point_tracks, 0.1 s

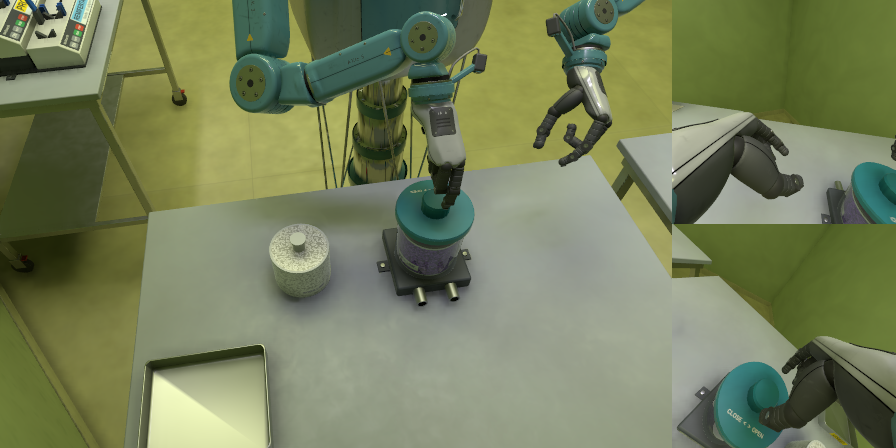R 165 -63 779, 3 61 79, 13 79 -60, 40, tips 15 9 124, 16 84 125, 6 44 74. L 357 -121 801, -55 77 32, -59 -63 50, 21, tips 15 -22 124, 15 -72 126, 6 -44 75. Base. Camera 810, -3 -60 -80
0: (450.4, 126.2, 0.684)
1: (433.8, 170.1, 0.797)
2: (443.6, 197.7, 0.761)
3: (0.015, 0.009, 0.124)
4: (0.016, 0.084, 0.125)
5: (0.006, 0.044, 0.074)
10: (606.4, 86.4, 0.762)
11: (542.8, 142.3, 0.811)
12: (563.0, 156.1, 0.791)
13: (0.015, -0.022, 0.124)
14: (0.015, -0.072, 0.126)
15: (0.006, -0.044, 0.075)
base: (0.000, 0.000, 0.000)

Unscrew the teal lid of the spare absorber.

0: (450.5, 130.3, 0.689)
1: (438.2, 173.3, 0.802)
2: (439.2, 201.2, 0.766)
5: (0.006, 0.044, 0.073)
10: (606.5, 86.4, 0.762)
11: (542.9, 142.3, 0.812)
12: (563.2, 156.2, 0.791)
15: (0.006, -0.043, 0.075)
